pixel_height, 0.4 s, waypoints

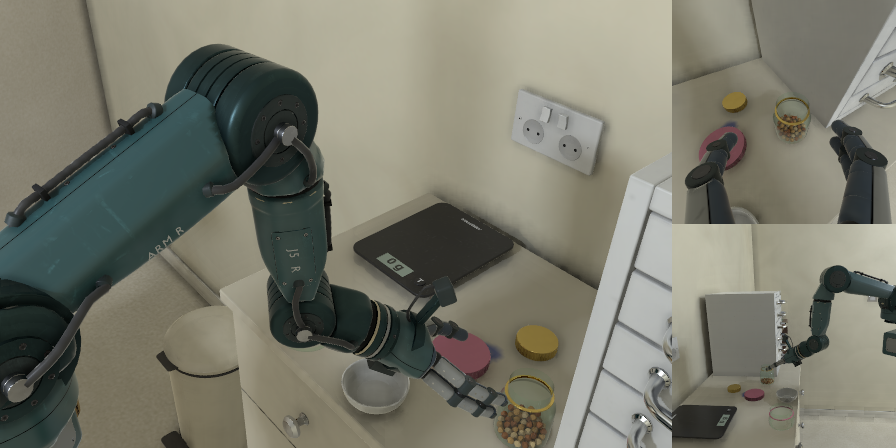R 156 573 551, 84 53 14, 17 -1 -99, 94, tips 0 -55 123, 10 54 124, -10 54 124. Camera 681, 0 57 82, 100 0 0

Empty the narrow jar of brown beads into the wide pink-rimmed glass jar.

R491393066502516477491t500503499i500496499m500496499
